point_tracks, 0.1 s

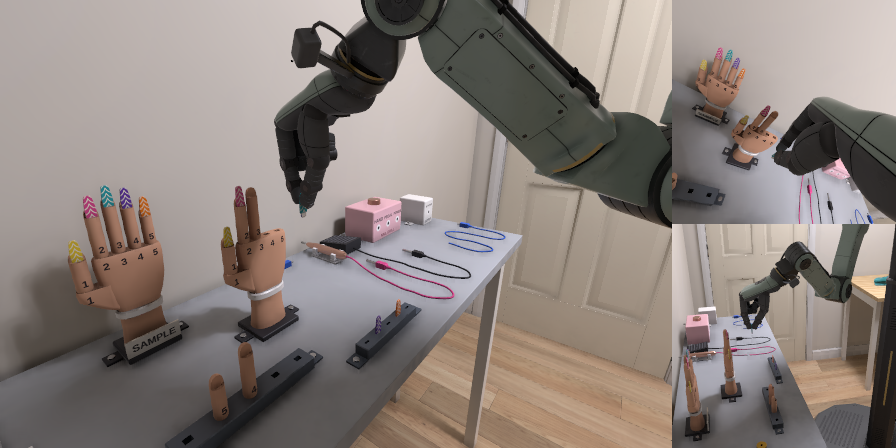R -45 -42 466, -7 91 42, -62 -37 70, 0, tips 20 48 148, 23 64 150, 8 53 77, -13 51 68. Base. Camera 349, -2 -95 -32
0: (305.5, 100.4, 0.416)
1: (306.7, 194.6, 0.459)
2: (298.8, 190.2, 0.473)
3: (0.020, 0.048, 0.148)
4: (0.023, 0.064, 0.150)
5: (0.008, 0.053, 0.077)
6: (-0.013, 0.051, 0.068)
base: (0.000, 0.000, 0.000)

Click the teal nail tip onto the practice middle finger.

0: (283.1, 71.1, 0.415)
1: (286.3, 168.3, 0.459)
2: (278.9, 164.6, 0.473)
3: (0.021, 0.060, 0.144)
4: (0.024, 0.054, 0.145)
5: (0.008, 0.053, 0.076)
